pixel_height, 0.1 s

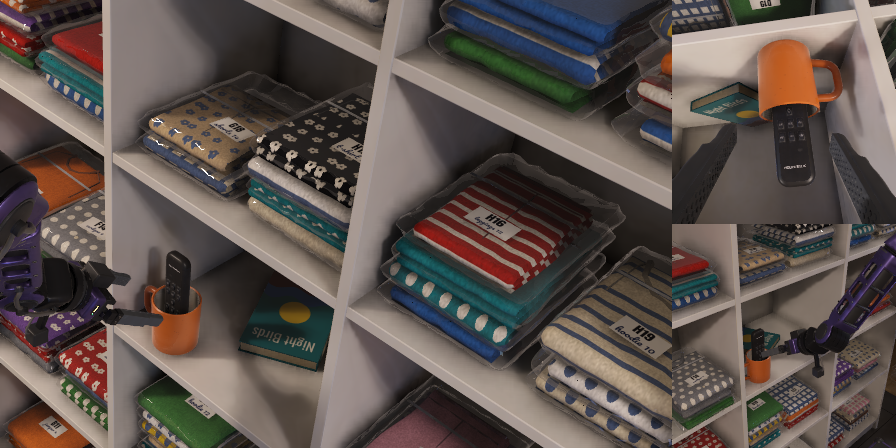R -173 951 1072, 53 59 61, -66 -17 73, 80. Camera 1094, 8 58 81, 99 -13 0

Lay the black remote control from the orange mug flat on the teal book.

R137297141489487490500
